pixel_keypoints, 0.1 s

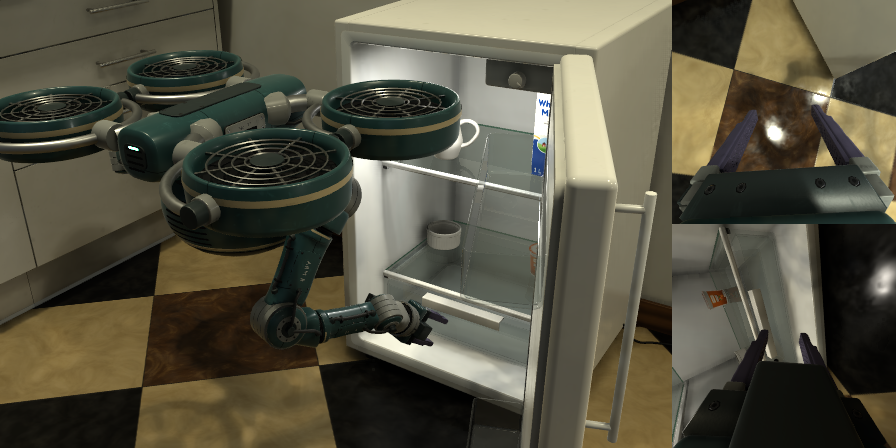R 211 228 1606, 53 26 81, -54 84 8, 46. L -228 -31 1967, 49 78 39, 44 17 -88, 80. Camera 1149, -4 -90 -44

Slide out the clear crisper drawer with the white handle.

R574648514608634512593673514 L388426500
